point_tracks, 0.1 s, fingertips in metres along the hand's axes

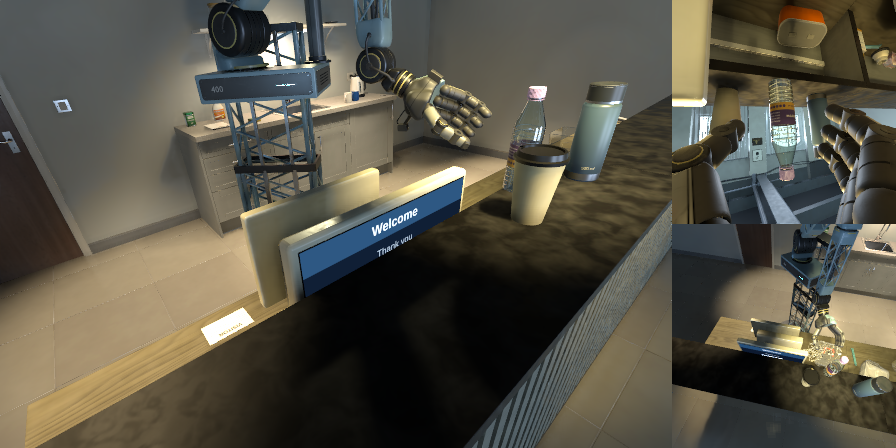R 316 -225 785, 78 61 -11, 52 -54 66, 104, tips 0 -65 176, 30 62 178, 0 62 178, -30 62 178. Camera 675, -7 -87 -48
0: (426.4, 100.4, 0.798)
1: (460.3, 138.8, 0.745)
2: (473.4, 120.5, 0.826)
3 thumb: (0.000, -0.065, 0.176)
4 index: (0.030, 0.062, 0.178)
5 middle: (0.000, 0.062, 0.178)
6 ring: (-0.030, 0.062, 0.178)

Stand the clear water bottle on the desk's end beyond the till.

0: (429.9, 108.3, 0.805)
1: (467.9, 140.7, 0.737)
2: (478.1, 126.3, 0.827)
3 thumb: (0.000, -0.064, 0.176)
4 index: (0.030, 0.063, 0.178)
5 middle: (0.000, 0.063, 0.178)
6 ring: (-0.030, 0.063, 0.178)
